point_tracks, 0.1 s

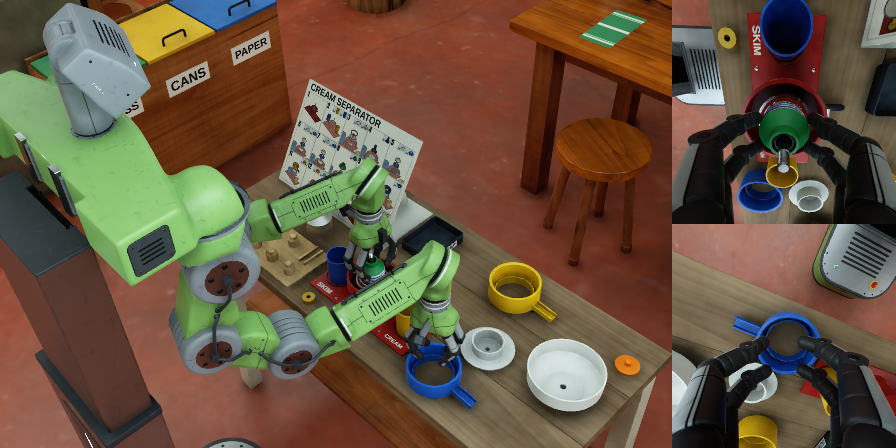R 202 261 1639, 7 73 68, -90 -24 35, 30, tips 19 -23 146, 18 23 147, -18 23 147, -18 -23 146. L 82 94 1816, 7 74 67, 74 -49 46, 49, tips 19 33 146, 18 -32 146, -18 -31 146, -18 31 146. Base. Camera 2174, -7 -73 -68
0: (433.6, 311.5, 1.558)
1: (444.4, 353.4, 1.630)
2: (421.4, 346.2, 1.648)
3: (0.019, -0.023, 0.146)
4: (0.018, 0.023, 0.147)
5: (-0.018, 0.023, 0.147)
6: (-0.018, -0.023, 0.146)
10: (368.6, 225.5, 1.735)
11: (381.5, 256.5, 1.832)
12: (359.8, 272.0, 1.800)
13: (0.019, 0.033, 0.146)
14: (0.018, -0.032, 0.146)
15: (-0.018, -0.031, 0.146)
16: (-0.018, 0.031, 0.146)
base: (0.000, 0.000, 0.000)

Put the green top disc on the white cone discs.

0: (433.6, 311.6, 1.558)
1: (444.4, 353.4, 1.630)
2: (421.5, 346.3, 1.648)
5: (-0.018, 0.022, 0.146)
10: (368.2, 222.8, 1.732)
11: (383.0, 252.6, 1.832)
12: (357.4, 271.0, 1.793)
13: (0.019, 0.040, 0.146)
14: (0.018, -0.041, 0.146)
15: (-0.018, -0.040, 0.146)
16: (-0.018, 0.040, 0.146)
